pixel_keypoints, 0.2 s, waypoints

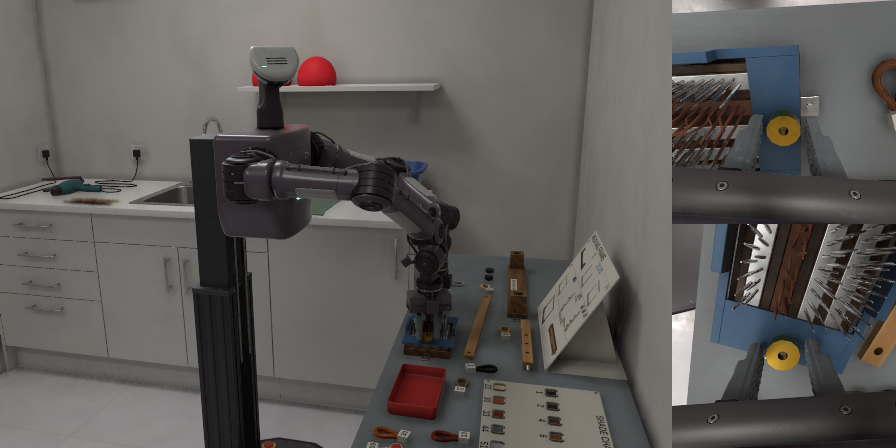R 246 294 1661, 2 97 25, 99 -4 10, 37. L 288 253 1814, 2 97 25, 39 -24 89, 37. Base. Camera 768, -2 -97 -25

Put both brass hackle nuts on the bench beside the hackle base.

R591600500580661507601665493 L598570500604623496591632504 B500500500
